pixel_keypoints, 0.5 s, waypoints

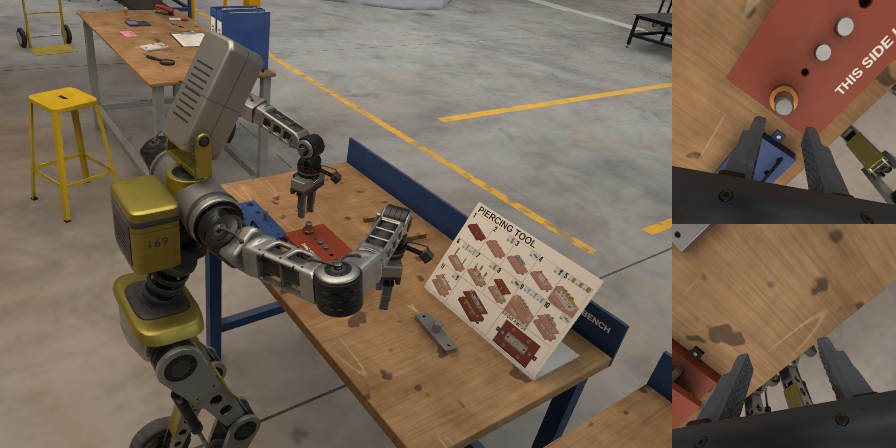R 110 169 1381, -10 85 52, 5 52 -85, 64. L -90 -40 1728, -10 85 52, -52 40 -76, 36. Base. Camera 1032, 10 -85 -51

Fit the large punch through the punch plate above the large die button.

R552542500543588500547621500 L439401568431457567443448564 B500500500
